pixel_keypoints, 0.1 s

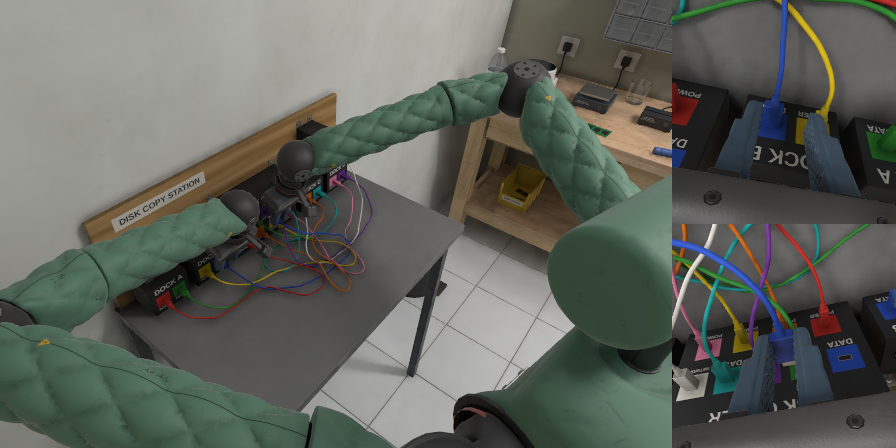R -143 -14 1138, -29 57 77, -62 50 -60, 16. L -263 89 1115, -30 56 78, -63 50 -60, 33. Camera 875, 3 -76 -65

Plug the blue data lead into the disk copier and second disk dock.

R447447494439490490434496499 L399517455382569456402548461
